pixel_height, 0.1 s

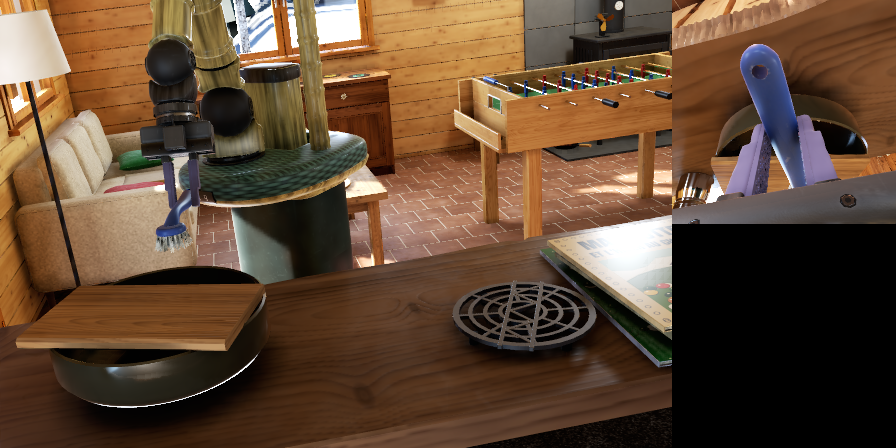R -280 332 1108, 1 92 -38, 100 2 8, 24. Camera 513, -4 34 94, 99 11 0

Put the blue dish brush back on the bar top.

R196196184500492500477
